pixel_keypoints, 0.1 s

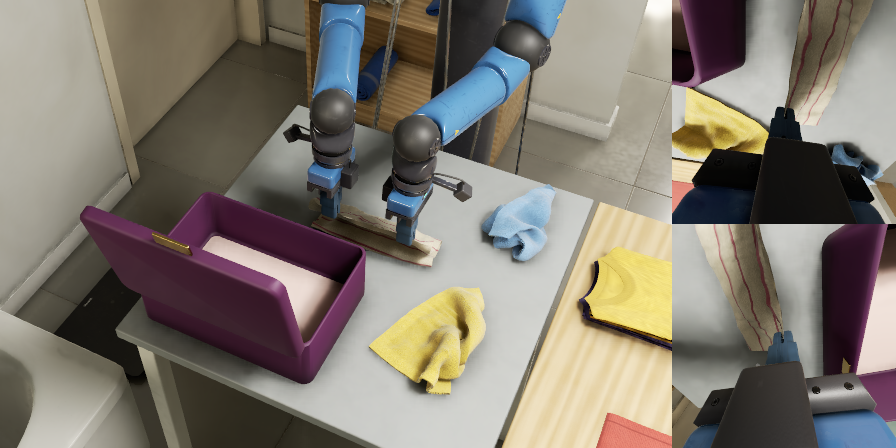R -10 -28 1566, -2 71 71, -45 63 -64, 2. L 124 20 1521, -2 70 71, 45 -63 63, 2. Base. Camera 1225, 0 -67 -74

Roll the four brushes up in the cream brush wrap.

R493412504495481504488494501 L573454504570522504563535502 B500500500
